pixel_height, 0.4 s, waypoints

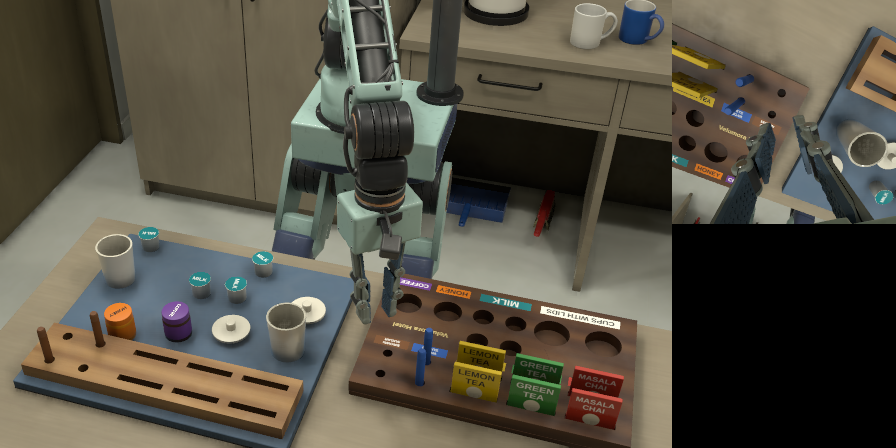R 57 824 880, 1 100 -1, -92 0 -38, 26. Base. Camera 965, 0 61 79, 100 0 0

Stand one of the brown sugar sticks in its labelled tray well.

R268294151500500500500
